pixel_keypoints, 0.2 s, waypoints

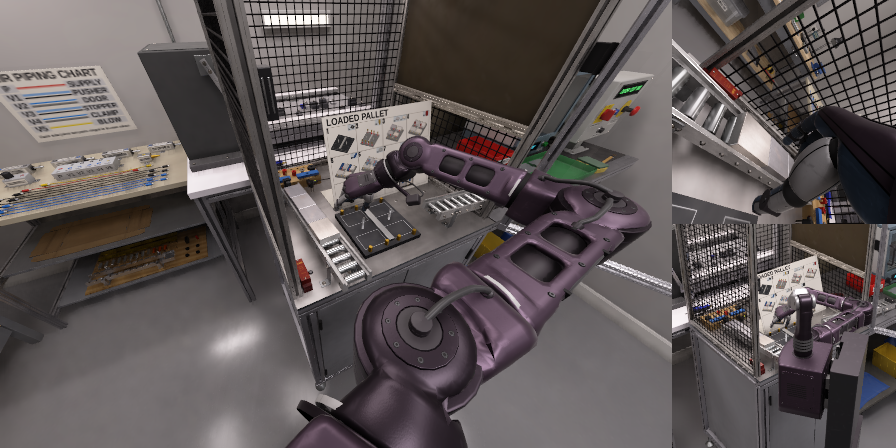R 37 -42 572, -19 48 86, -98 1 -22, 42, tips 13 2 106, 13 77 106, 5 37 62, -9 34 55, -18 33 50. Base. Head -60 43. Camera 511, 0 -73 -68

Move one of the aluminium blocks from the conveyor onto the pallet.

R520431509520474512495479500t500496499i500503499m500500501r500500500l500500500 B500500500
